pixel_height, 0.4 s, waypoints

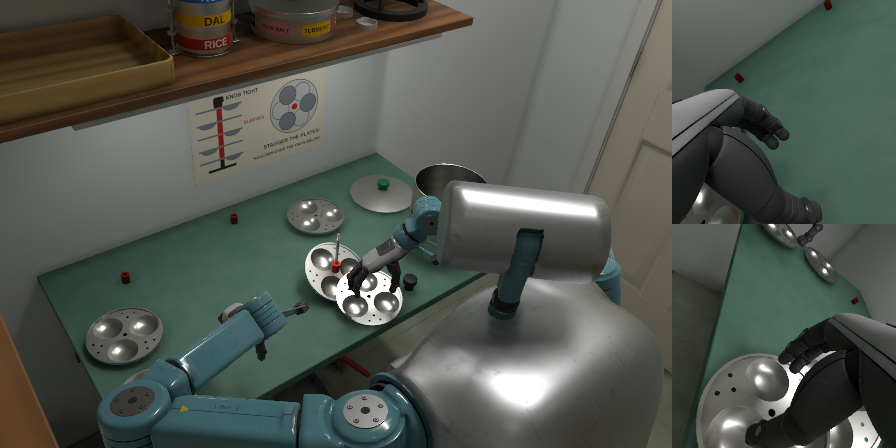R 148 971 995, 0 100 0, -98 0 -19, 69, tips 15 5 125, 21 89 125, 4 89 125. L -122 951 807, 11 99 11, 69 0 -72, 70, tips 15 -4 124, 21 -89 125, 4 -89 125. Base. Camera 1042, 4 62 78, 100 -6 0

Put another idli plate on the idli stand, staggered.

R373292059500500500501t500500500i500500500m500500500 L247341091500501500499t500500500i500500500m500500500 B501500500
